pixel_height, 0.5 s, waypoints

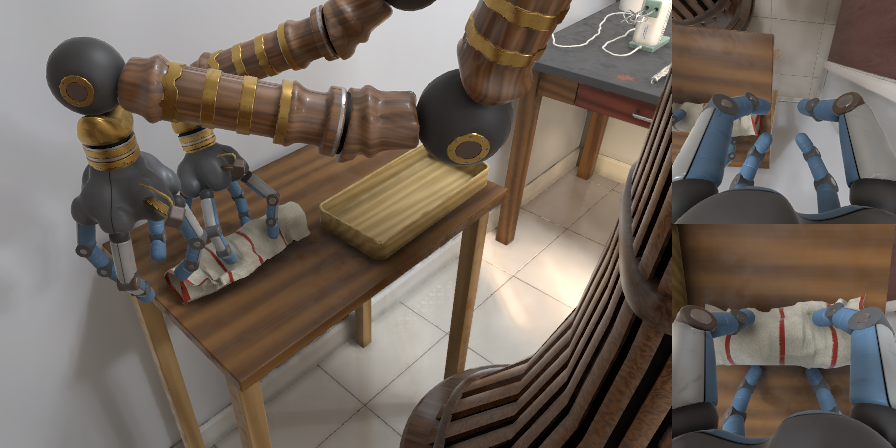R -203 640 801, 26 93 -26, -96 26 0, 112, tips 0 -66 179, 65 0 178, 0 65 179, -65 0 178. L -274 514 580, 0 100 0, 6 0 -100, 60, tips 0 40 179, 39 0 179, 0 -40 179, -40 0 179. Base. Camera 679, -2 61 79, 100 4 0

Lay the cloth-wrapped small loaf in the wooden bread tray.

R238242032500500500501t500501500i499500500m500500500r501500500 L151270165500500500501t500500500i500500500m500500500r500500500 B500500500
